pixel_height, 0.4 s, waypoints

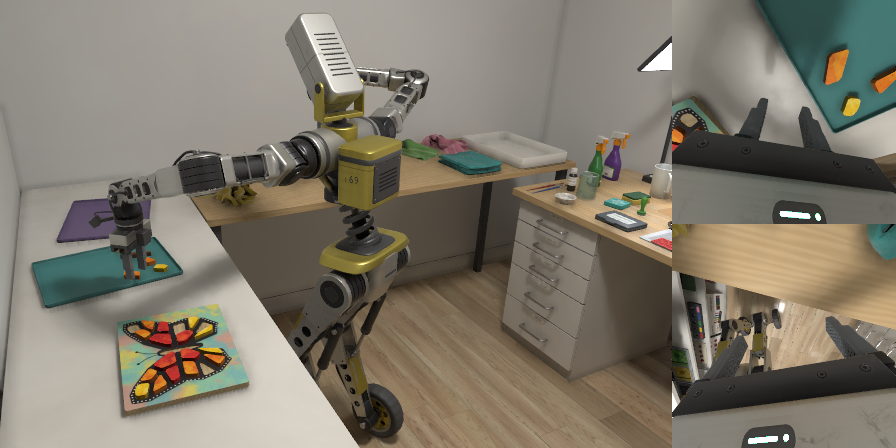R -9 493 1988, 0 100 0, 60 0 80, 110. L -502 680 1278, 0 100 0, 24 0 97, 45. Base. Camera 750, 1 39 92, 100 -1 0

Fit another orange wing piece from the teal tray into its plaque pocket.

R330132257 L127262048500477500500 B500500500
